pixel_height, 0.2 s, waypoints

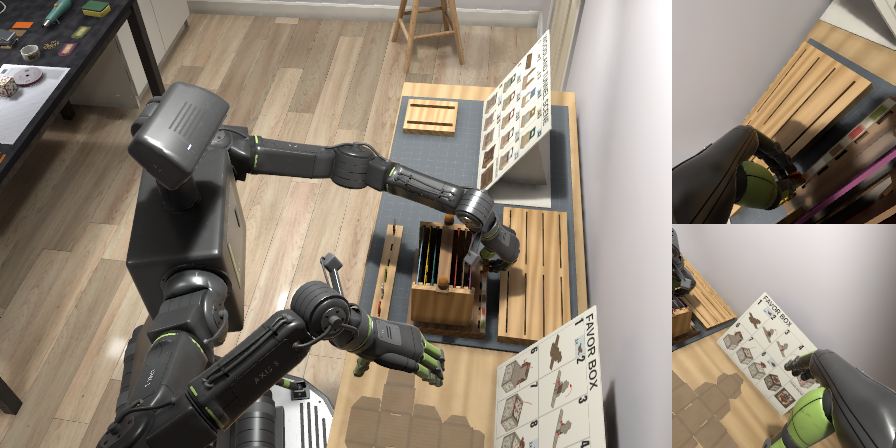R 29 949 553, 0 100 0, 100 0 7, 96, tips 15 -12 123, 21 106 124, 4 106 125, -13 107 122, -28 104 102. L 267 1251 989, -21 94 28, -94 -27 19, 0, tips 15 -39 125, 24 -55 125, 7 -54 125, -10 -41 61, -22 -40 55. Base. Camera 1332, -5 74 67, 100 7 0

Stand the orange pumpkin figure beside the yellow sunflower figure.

R396366383500500500500t500500500 L488263080499501499500t501495498i500502499m500502499r500500501l500500500 B500500500
